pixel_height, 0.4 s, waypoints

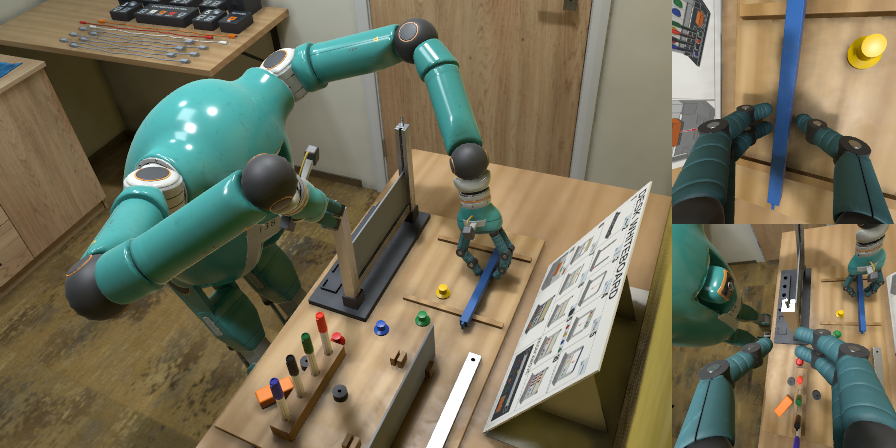R -125 649 784, 11 77 62, 92 16 -36, 24, tips 0 -21 146, 12 20 146, -12 20 147. L 183 947 907, 11 94 -34, -88 25 41, 25, tips 0 22 145, 12 -21 147, -12 -21 146. Base. Camera 980, -9 65 75, 99 14 0

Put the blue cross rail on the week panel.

R314212331500500500501t500500500i500500500m500500500 L487268032500500500483t500491500i500510500m500509500 B500500500
